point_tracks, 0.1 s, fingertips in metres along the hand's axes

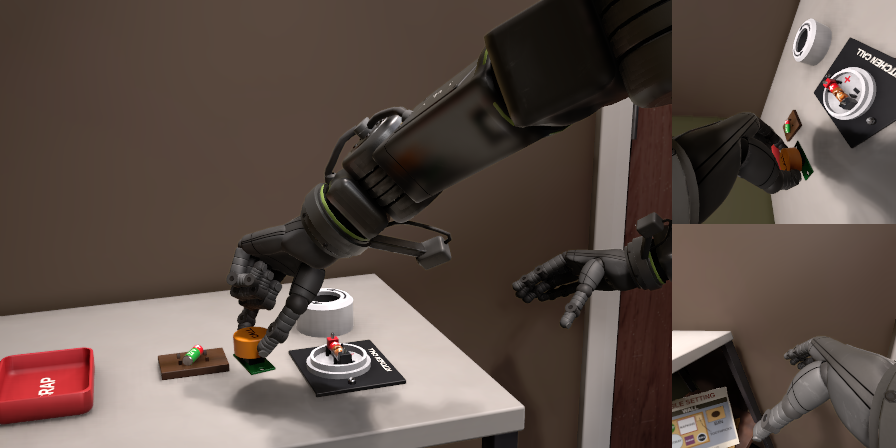R 258 98 1080, -75 65 -6, -37 -35 86, 81, tips 13 -10 103, 18 89 104, 3 90 105, -11 90 102, -24 88 86. L -69 97 754, -44 89 -7, 53 20 -83, 16, tips 13 -19 104, 12 -59 105, 5 -37 55, -8 -35 49, -18 -34 44. Base. Camera 1207, -2 -97 -26
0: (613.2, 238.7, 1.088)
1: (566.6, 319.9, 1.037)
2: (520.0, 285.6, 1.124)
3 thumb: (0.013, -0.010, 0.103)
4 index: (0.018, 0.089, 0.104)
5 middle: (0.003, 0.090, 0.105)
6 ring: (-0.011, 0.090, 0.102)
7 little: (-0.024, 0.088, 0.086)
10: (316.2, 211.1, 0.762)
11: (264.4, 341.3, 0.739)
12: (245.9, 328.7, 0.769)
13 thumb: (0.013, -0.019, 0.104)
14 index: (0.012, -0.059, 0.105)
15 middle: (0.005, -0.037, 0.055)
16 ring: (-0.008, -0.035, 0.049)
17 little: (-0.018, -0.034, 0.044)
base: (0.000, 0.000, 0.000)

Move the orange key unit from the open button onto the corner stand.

0: (613.6, 238.8, 1.088)
1: (566.8, 319.8, 1.037)
2: (520.2, 285.5, 1.124)
10: (312.4, 245.8, 0.766)
11: (256.6, 373.2, 0.749)
12: (245.6, 365.0, 0.766)
13 thumb: (0.014, -0.032, 0.101)
14 index: (0.014, -0.047, 0.102)
15 middle: (0.005, -0.038, 0.053)
16 ring: (-0.008, -0.036, 0.047)
17 little: (-0.018, -0.035, 0.042)
